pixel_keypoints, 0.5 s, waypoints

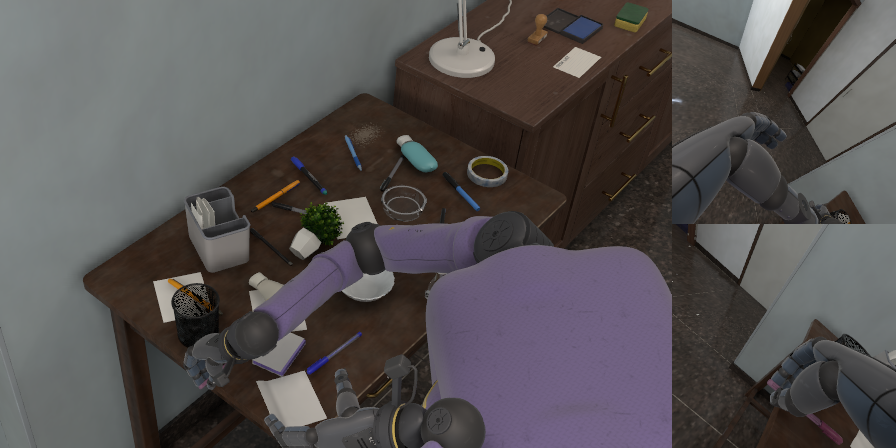R -228 277 1700, -7 76 65, -79 -44 43, 3, tips 17 32 106, 26 50 107, 7 50 107. L -32 221 1183, -44 -30 85, 79 -58 21, 83, tips 17 11 104, 26 -92 107, 7 -92 107. Camera 1391, 4 -74 -68

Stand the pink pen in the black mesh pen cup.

R380485496361585462354578460t501507498i500495498m500497499 L518836500
